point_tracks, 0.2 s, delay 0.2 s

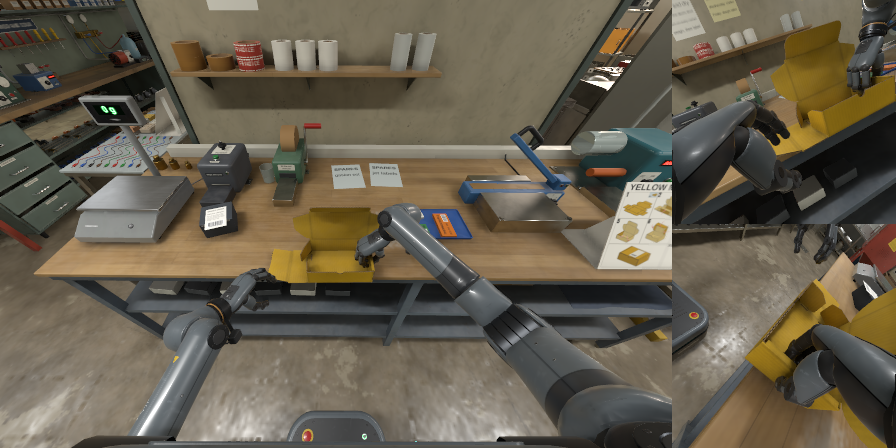R 120 132 770, 14 65 75, -99 16 5, 4, tips 16 40 121, 25 60 122, 6 60 121, -14 59 120. L -202 199 662, 41 35 84, -12 94 -33, 50, tips 17 -14 123, 27 -80 125, 6 -80 125, -16 -80 121. Base. Head 0 46. Camera 1536, 0 -70 -71
0: (368.8, 240.8, 0.680)
1: (373.3, 260.8, 0.770)
2: (366.5, 261.8, 0.771)
3: (0.016, 0.040, 0.121)
4: (0.025, 0.060, 0.122)
5: (0.006, 0.060, 0.121)
6: (-0.014, 0.059, 0.120)
10: (234.7, 285.6, 0.561)
11: (263.9, 302.7, 0.650)
12: (269.1, 278.3, 0.673)
13: (0.017, -0.014, 0.123)
14: (0.027, -0.080, 0.125)
15: (0.006, -0.080, 0.125)
16: (-0.016, -0.080, 0.121)
base: (0.000, 0.000, 0.000)
head: (0.001, 0.800)

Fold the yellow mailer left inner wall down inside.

0: (368.6, 244.4, 0.694)
1: (373.1, 264.0, 0.782)
2: (367.3, 265.0, 0.783)
3: (0.022, 0.072, 0.103)
4: (0.023, 0.042, 0.116)
5: (0.006, 0.058, 0.121)
6: (-0.014, 0.057, 0.119)
10: (248.4, 253.8, 0.646)
11: (274.7, 279.7, 0.708)
12: (280.7, 259.3, 0.744)
16: (-0.015, -0.081, 0.121)
